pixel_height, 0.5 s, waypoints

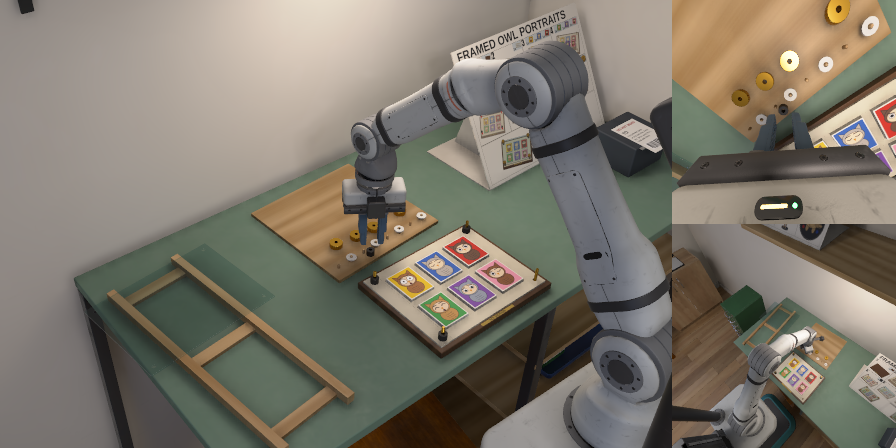R 72 977 1178, 0 100 0, 100 0 8, 22. Base. Camera 1032, 0 63 78, 100 0 0

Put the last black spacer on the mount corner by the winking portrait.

R372236054500457500500 B500500500
